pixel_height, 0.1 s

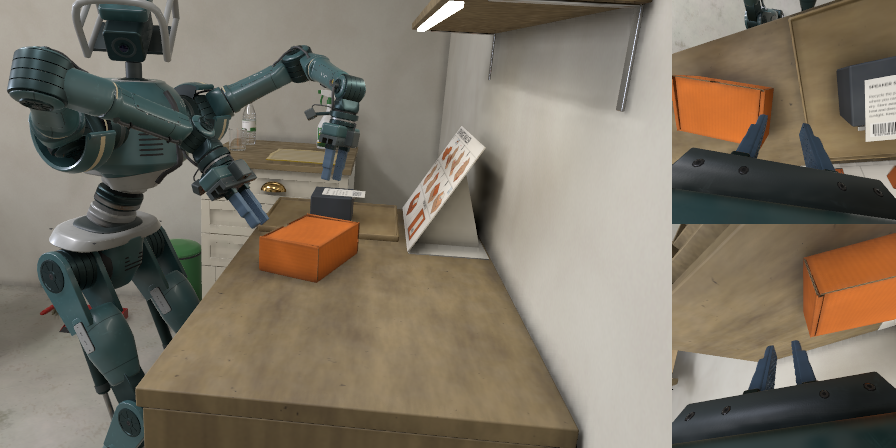R -136 319 1101, 64 72 -28, 41 0 91, 22. L 6 285 1398, -15 98 -11, 49 17 86, 46. Base. Camera 449, 2 28 96, 100 -5 0

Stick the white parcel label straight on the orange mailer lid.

R256218130 L337171167504467509500 B500500500
